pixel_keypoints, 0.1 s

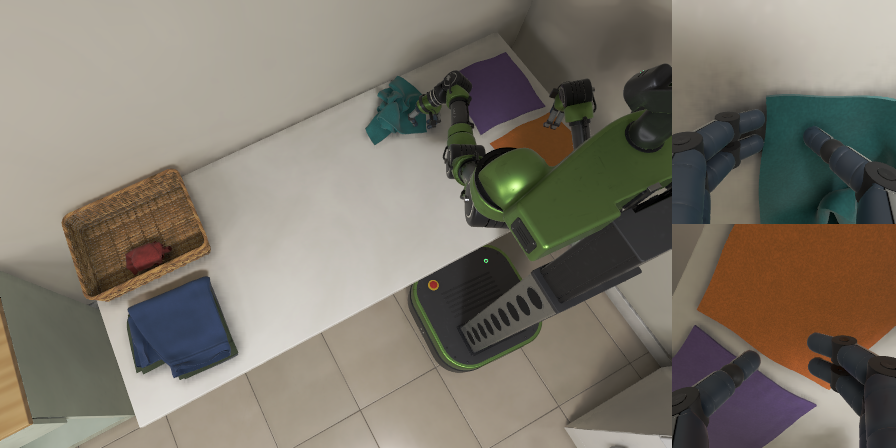R 735 -363 1636, 3 37 93, -35 88 -33, 39, tips 0 -28 145, 12 27 147, -12 27 147. L 322 -375 1788, -3 36 93, -100 1 -3, 32, tips 0 25 145, 12 -24 146, -12 -24 146. Base. Camera 1560, -3 -36 -93

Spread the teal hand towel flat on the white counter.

R727308500715328501711352499t500500500i500500500m500500500 L590321501579350501590350501t500496500i500504500m500503500 B500500500
